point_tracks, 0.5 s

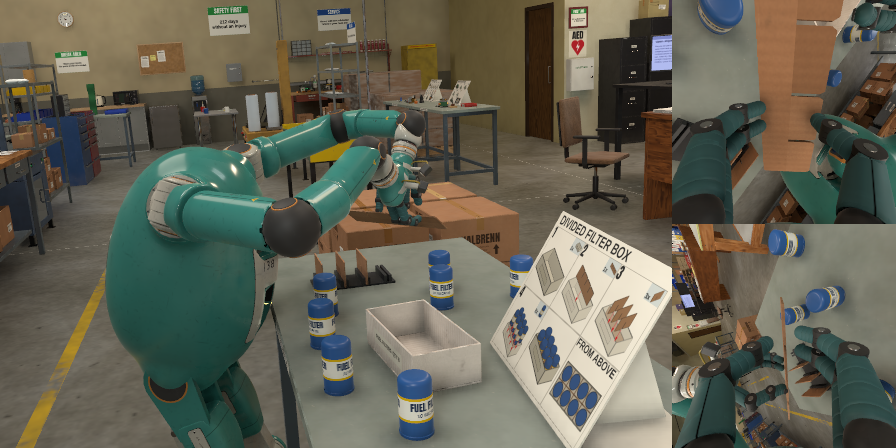R 172 -33 1511, 48 43 76, -31 90 -31, 23, tips 0 -21 145, 12 19 146, -12 19 146. L 122 -26 1638, -27 93 -25, -52 -36 -77, 49, tips 0 38 145, 12 -28 147, -12 -28 147. Base. Camera 576, -7 -97 -23
0: (390.7, 181.6, 1.420)
1: (416.4, 199.1, 1.518)
2: (411.1, 216.6, 1.505)
3: (0.000, -0.021, 0.145)
4: (0.012, 0.019, 0.146)
5: (-0.012, 0.019, 0.146)
10: (398.9, 166.0, 1.669)
11: (379.7, 206.5, 1.611)
12: (393.3, 217.4, 1.665)
13: (0.000, 0.038, 0.145)
14: (0.012, -0.028, 0.147)
15: (-0.012, -0.028, 0.147)
base: (0.000, 0.000, 0.000)

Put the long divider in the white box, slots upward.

0: (393.7, 184.3, 1.425)
1: (419.8, 201.6, 1.523)
2: (414.6, 219.0, 1.509)
3: (0.000, -0.020, 0.145)
4: (0.012, 0.020, 0.146)
5: (-0.012, 0.020, 0.146)
10: (399.0, 166.0, 1.669)
11: (381.3, 207.7, 1.617)
12: (392.0, 216.3, 1.659)
13: (0.000, 0.021, 0.142)
14: (0.012, -0.013, 0.143)
15: (-0.012, -0.015, 0.143)
